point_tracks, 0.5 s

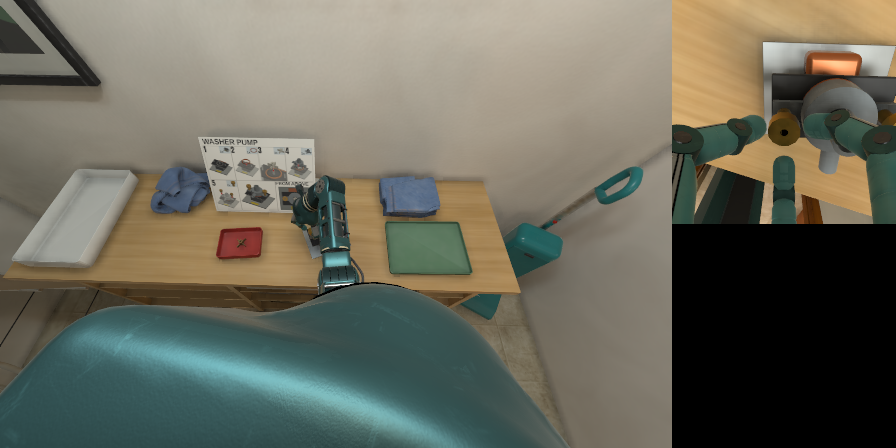R -86 15 874, 0 50 87, 99 12 -6, 33, tips 0 -25 151, 23 13 152, -21 12 151. Base. Camera 885, 0 -50 -87
0: (307.4, 208.5, 0.770)
1: (303.1, 226.5, 0.875)
2: (318.0, 228.2, 0.872)
3: (0.000, -0.025, 0.151)
4: (0.023, 0.013, 0.152)
5: (-0.021, 0.012, 0.151)
base: (0.000, 0.000, 0.000)

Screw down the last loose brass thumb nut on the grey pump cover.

0: (307.1, 207.0, 0.762)
1: (302.6, 225.5, 0.867)
2: (318.1, 226.9, 0.864)
3: (0.000, -0.025, 0.152)
4: (0.022, 0.012, 0.152)
5: (-0.021, 0.012, 0.152)
